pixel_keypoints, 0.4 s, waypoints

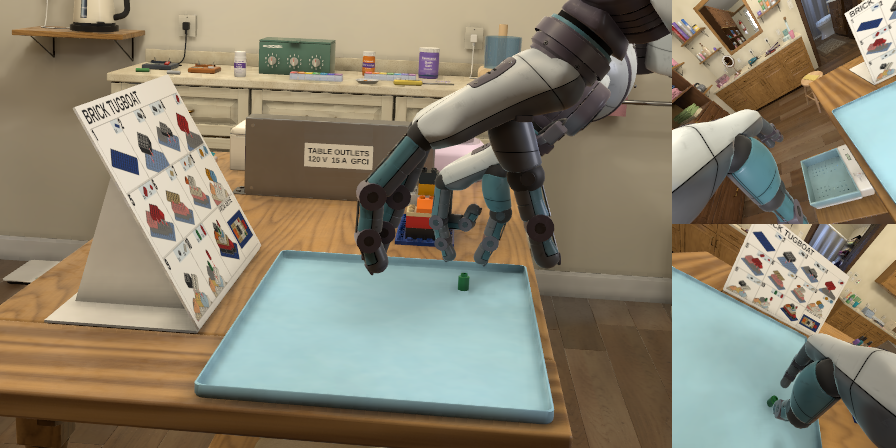R 179 35 1546, -6 97 23, -95 -12 29, 11, tips 21 36 153, 23 80 155, 9 54 92. L 103 19 924, -3 97 23, 100 1 8, 119, tips 22 14 152, 30 -130 154, 6 -130 154. Base. Camera 438, 4 -97 -23

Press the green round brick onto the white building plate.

R635414500638543501619539500t500499500i500500500m500499499 L632317500705535500540531500 B500500500
